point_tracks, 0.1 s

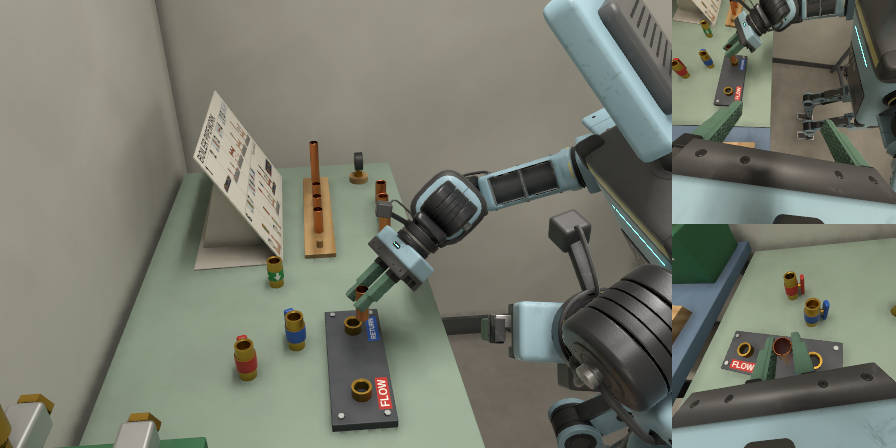R 37 123 913, -70 71 5, -40 -45 80, 21. L 215 109 556, 10 18 98, 99 3 -11, 110. Base. Camera 698, -3 -85 -52
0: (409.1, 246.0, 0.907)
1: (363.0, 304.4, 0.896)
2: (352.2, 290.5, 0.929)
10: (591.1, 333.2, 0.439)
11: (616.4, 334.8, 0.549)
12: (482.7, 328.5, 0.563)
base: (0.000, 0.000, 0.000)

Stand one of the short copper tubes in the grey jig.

0: (419.3, 264.7, 0.868)
1: (370.7, 324.4, 0.861)
2: (364.1, 317.0, 0.877)
10: (591.4, 333.2, 0.439)
11: (616.6, 334.7, 0.549)
12: (482.9, 328.4, 0.563)
